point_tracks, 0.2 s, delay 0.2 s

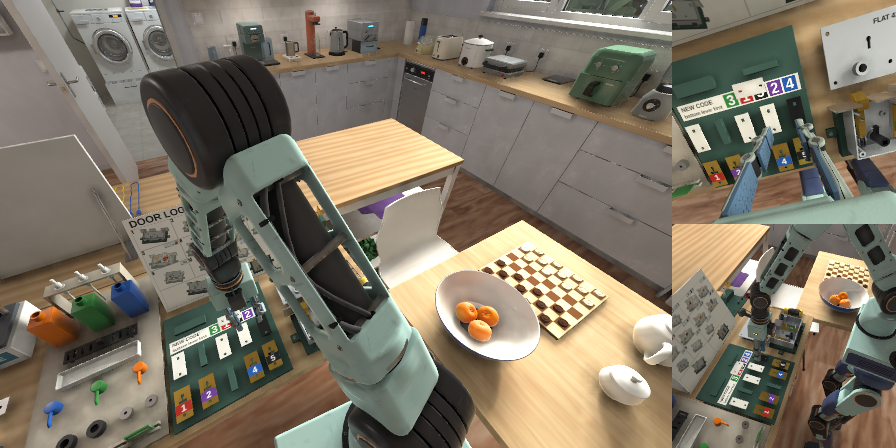R -235 253 716, 1 73 68, 88 -33 35, 40. Base. Camera 771, 0 -73 -69
0: (235.0, 293.1, 0.634)
1: (235.4, 323.2, 0.706)
2: (257.9, 312.9, 0.727)
base: (0.000, 0.000, 0.000)

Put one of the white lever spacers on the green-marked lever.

0: (226.4, 301.2, 0.647)
1: (227.3, 330.0, 0.718)
2: (249.6, 319.7, 0.740)
